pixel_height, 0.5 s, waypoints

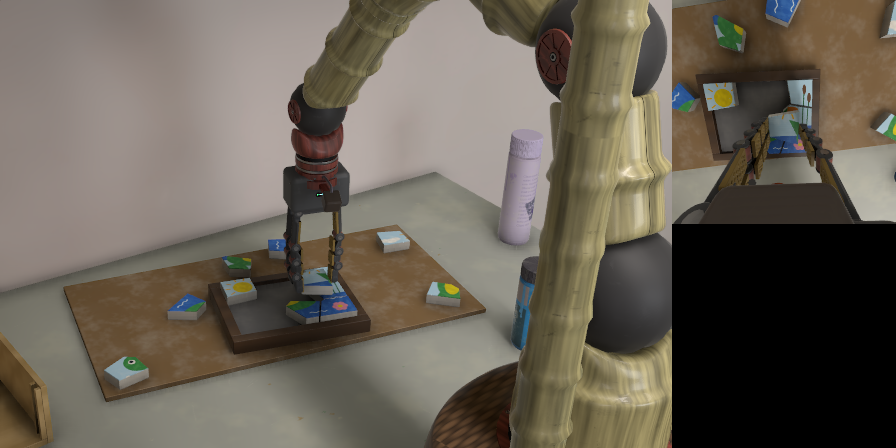R -5 766 1284, 1 100 1, 94 -1 33, 47. Camera 851, 2 47 88, 100 -4 0

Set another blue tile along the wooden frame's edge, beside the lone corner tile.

R246281082500500501494
